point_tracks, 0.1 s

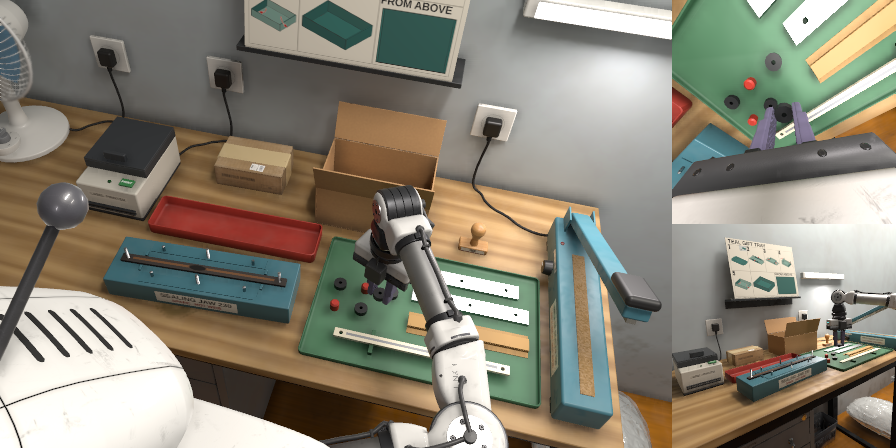R 82 127 1061, -6 68 73, 79 48 -38, 23. Base. Camera 945, 5 -67 -74
0: (387.8, 249.5, 0.973)
1: (370.0, 285.2, 1.069)
2: (389.0, 297.6, 1.052)
base: (0.000, 0.000, 0.000)

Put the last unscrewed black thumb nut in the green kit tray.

0: (395.8, 264.8, 0.997)
1: (380.5, 299.2, 1.092)
2: (394.9, 309.2, 1.078)
